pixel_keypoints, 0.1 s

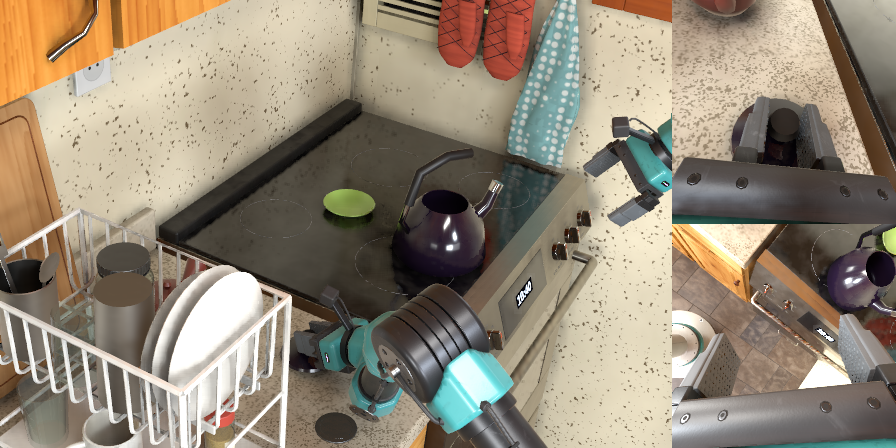R 436 -51 1559, -69 55 47, -22 -78 59, 94. L -45 194 1664, -72 -5 69, 66 -37 66, 28. Camera 1092, 6 -84 -54

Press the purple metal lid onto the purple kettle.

R831385500 L533654496485636491478644502
